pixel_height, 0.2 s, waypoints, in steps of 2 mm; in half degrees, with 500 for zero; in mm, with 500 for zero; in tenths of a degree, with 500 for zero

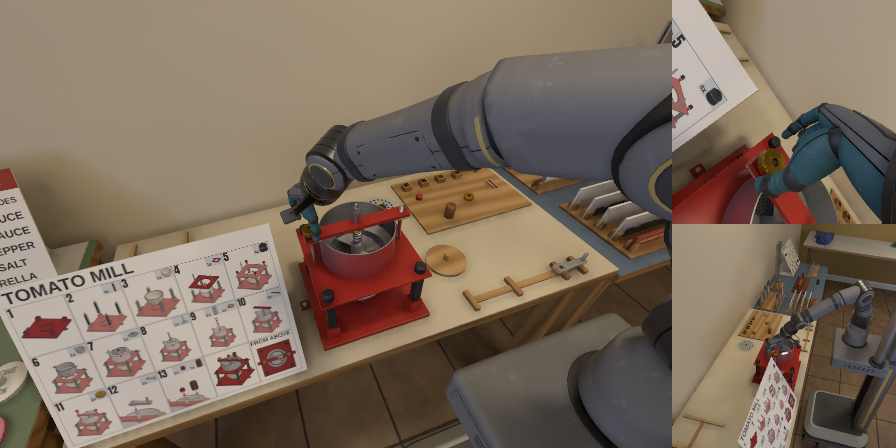R -78 396 428, 0 100 0, -54 0 84, 37, tips 13 5 105, 12 74 105, 5 36 62. Base. Camera 1409, -4 68 73, 100 6 0

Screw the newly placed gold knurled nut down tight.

R308228505500497500495t500505500i500496500m500500500 B500500500
